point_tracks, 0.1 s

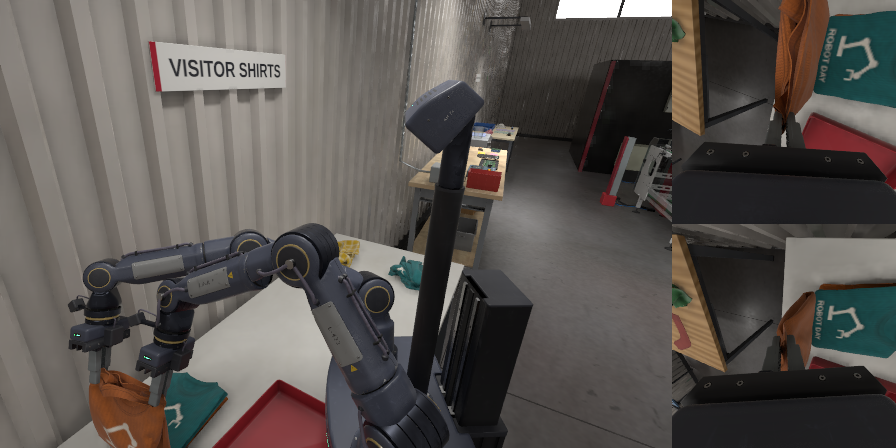R -523 335 796, -7 100 1, 27 1 96, 8. L -370 360 751, -24 97 6, 27 1 96, 6. Base. Camera 889, 4 -92 -39
0: (101.3, 320.7, 0.795)
1: (91.8, 377.5, 0.782)
2: (103.4, 372.5, 0.810)
10: (169.0, 341.4, 0.744)
11: (161.3, 393.5, 0.763)
12: (152.0, 399.2, 0.738)
base: (0.000, 0.000, 0.000)

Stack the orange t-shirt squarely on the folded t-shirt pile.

0: (103.3, 322.9, 0.801)
1: (94.3, 379.1, 0.789)
2: (104.3, 374.8, 0.812)
10: (170.9, 343.3, 0.750)
11: (162.4, 395.6, 0.767)
12: (154.0, 400.6, 0.744)
